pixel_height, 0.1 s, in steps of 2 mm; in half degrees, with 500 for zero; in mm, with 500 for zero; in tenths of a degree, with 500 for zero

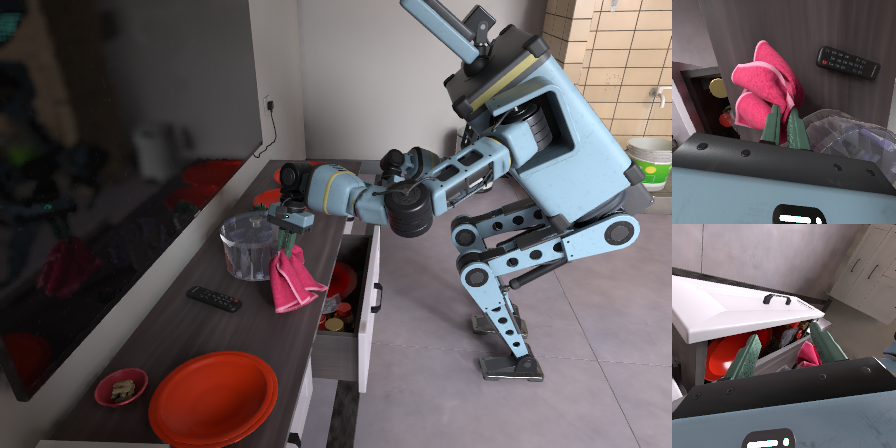R 159 699 1419, -13 61 -78, 51 -64 -58, 69. L -153 624 1052, -23 96 -16, -86 -13 49, 11. Base. Camera 1182, -1 46 89, 100 3 0

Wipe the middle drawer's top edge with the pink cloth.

R386215240511488509497 L279265261500501501495 B500500500
